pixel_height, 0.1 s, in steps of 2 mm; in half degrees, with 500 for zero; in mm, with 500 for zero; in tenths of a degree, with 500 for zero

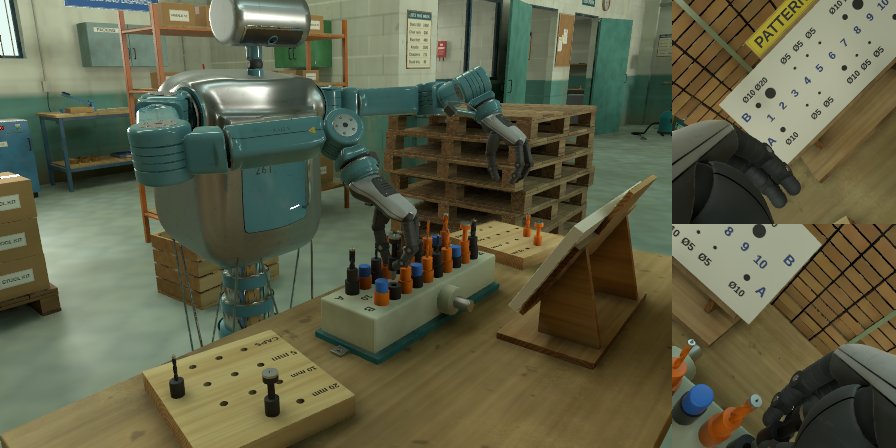R 89 295 808, -1 100 0, 72 1 -69, 10, tips 16 34 123, 24 59 125, 6 60 124. L 371 229 1145, 0 100 0, -72 0 69, 28, tips 15 -25 124, 24 -68 125, 6 -68 125. Base. Camera 1238, -1 28 96, 100 2 0

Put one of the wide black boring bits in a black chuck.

R393261469500500500490t502515495i498492497m499494497 L505175504500500500500t500500500i500500500m500499500 B500500500
